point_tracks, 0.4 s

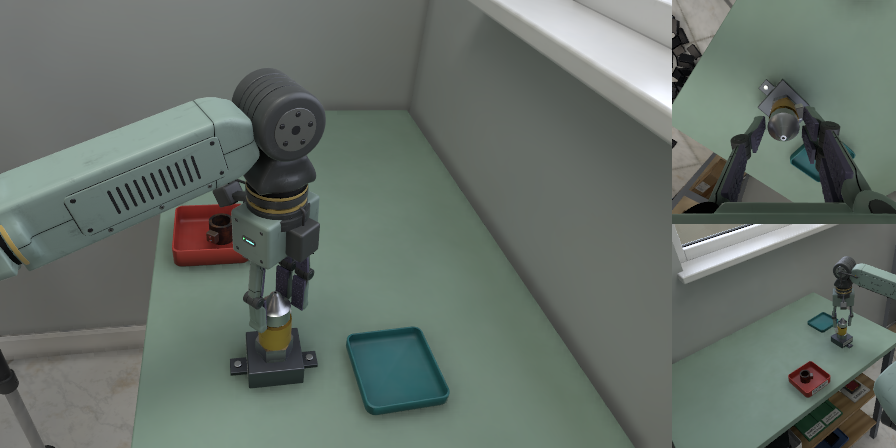R -73 95 636, -8 80 59, 59 -44 68, 47. Camera 573, 8 -80 -59
0: (275.6, 222.1, 0.566)
1: (255.1, 318.2, 0.614)
2: (292.6, 287.8, 0.659)

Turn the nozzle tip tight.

0: (275.6, 222.5, 0.565)
1: (267.6, 323.3, 0.609)
2: (280.5, 283.9, 0.663)
